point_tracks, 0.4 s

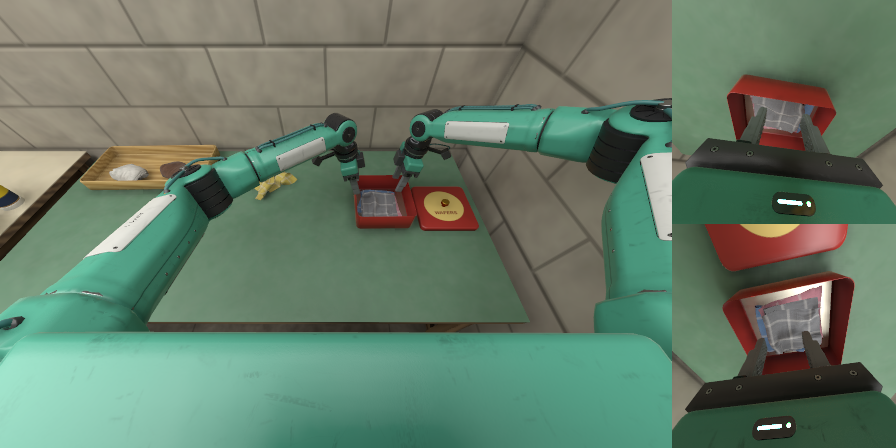R 212 -145 767, -16 57 81, 0 82 -58, 53. L 68 -135 761, 27 56 78, 0 -81 58, 50. Base. Head 0 54. Camera 667, 0 -58 -82
0: (412.1, 151.8, 0.670)
1: (395.2, 173.4, 0.788)
2: (398.6, 188.4, 0.746)
10: (346.7, 155.2, 0.667)
11: (354.4, 176.1, 0.781)
12: (355.5, 190.9, 0.740)
base: (0.000, 0.000, 0.000)
head: (0.002, 0.948)

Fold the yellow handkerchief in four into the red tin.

0: (413.8, 145.4, 0.661)
1: (396.5, 168.6, 0.778)
2: (399.9, 182.9, 0.738)
10: (342.0, 149.7, 0.656)
11: (350.5, 171.8, 0.770)
12: (351.4, 186.5, 0.729)
